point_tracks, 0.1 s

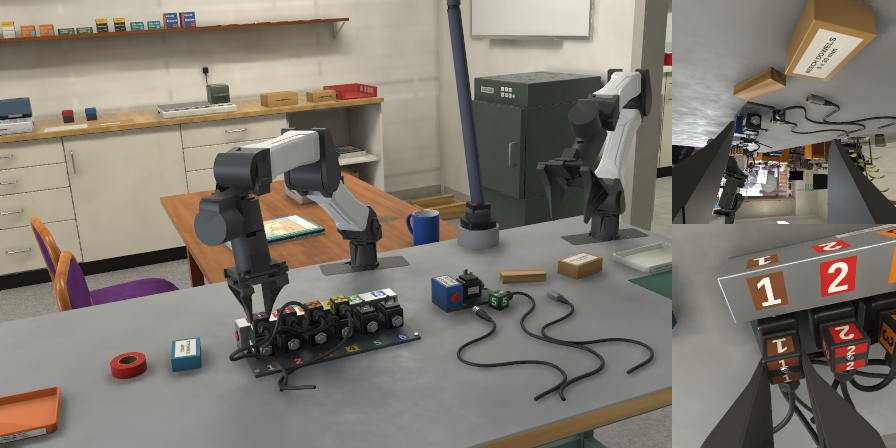R -130 151 1155, 19 97 13, 92 -22 34, 27. L 499 -15 1470, -46 84 -28, 63 9 -77, 75. Camera 551, -6 -96 -29
0: (242.7, 243.6, 1.140)
1: (243.8, 317.1, 1.147)
2: (270.8, 309.6, 1.163)
10: (589.7, 169.3, 1.503)
11: (590.0, 217.6, 1.433)
12: (550.1, 214.0, 1.507)

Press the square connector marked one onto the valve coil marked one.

0: (242.7, 243.6, 1.140)
1: (246.7, 316.3, 1.149)
2: (268.0, 310.4, 1.161)
10: (589.6, 169.3, 1.503)
11: (590.0, 217.6, 1.433)
12: (550.1, 214.0, 1.507)
